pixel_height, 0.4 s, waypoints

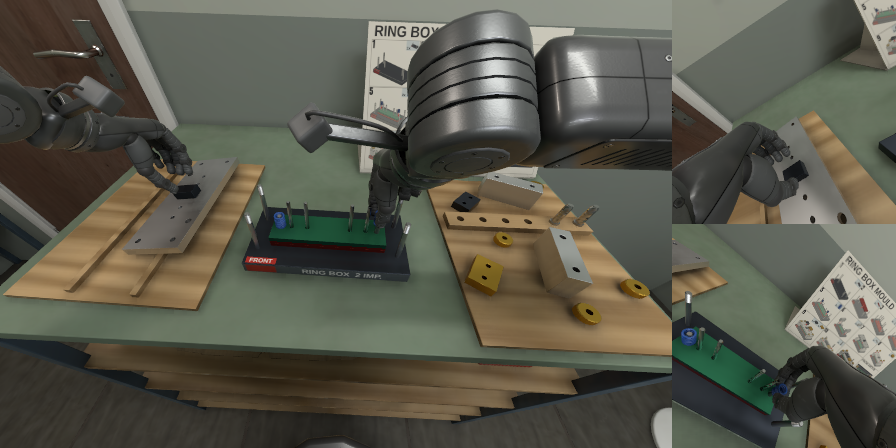R 73 252 259, 0 100 0, 6 0 100, 9, tips 16 36 124, 24 59 125, 6 60 125, -10 43 56, -22 42 51. L -279 262 358, 17 98 9, -5 10 -99, 32, tips 15 -23 124, 21 -70 125, 4 -70 125, -12 -71 122, -27 -73 109. Base. Head -4 30. Camera 336, 2 73 69, 100 -2 0

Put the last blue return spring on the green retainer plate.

R379219073500500500491t499507498i499496499m500496499r500500500l500500500 L176176074t500500500i500501500m500500500r500500500l500500500 B500500500 E501500
